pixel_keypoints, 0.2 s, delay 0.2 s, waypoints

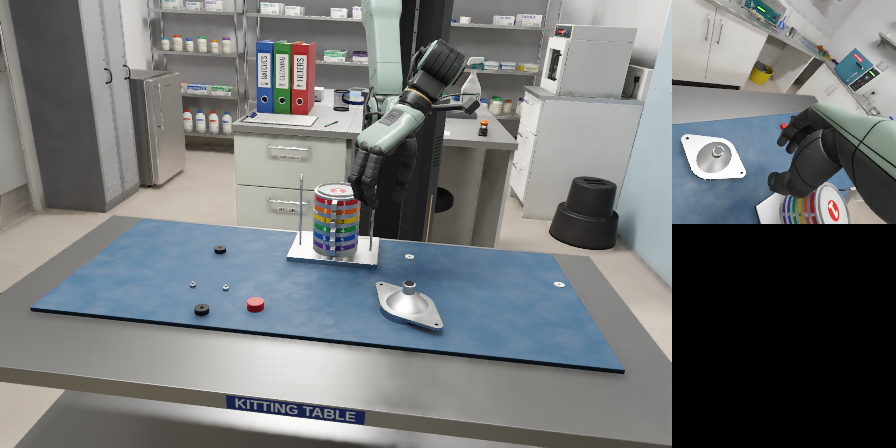R 89 -53 953, -5 92 39, -84 17 -51, 44, tips 20 24 149, 31 88 150, 8 87 150, -13 48 80. Base. Camera 510, 4 -92 -38

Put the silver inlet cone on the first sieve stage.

R579412445584506446560515447t500501500i500498500m500498500r500501500 B500500500
